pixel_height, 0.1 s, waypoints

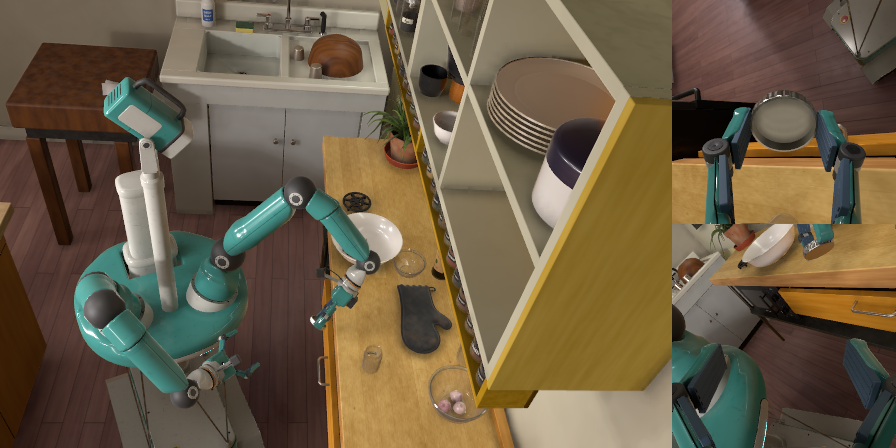R -108 1437 983, 56 25 79, 61 51 -60, 96. L 98 1474 1121, -55 73 -40, 12 54 83, 54. Camera 1585, 7 69 72, 100 -10 0

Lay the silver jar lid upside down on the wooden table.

R241346152480497502500 L327317102507507485491
